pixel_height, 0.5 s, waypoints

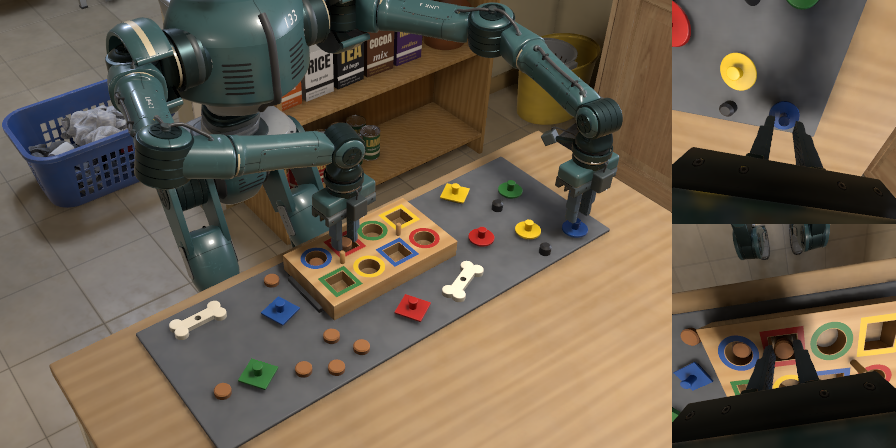R -1 1015 1148, 0 100 1, 76 -1 65, 26. L 440 1014 1215, 0 100 0, 82 0 57, 27. Base. Camera 1073, -1 65 76, 100 2 0

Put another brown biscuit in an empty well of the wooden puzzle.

R341232073500497500515 B500500500
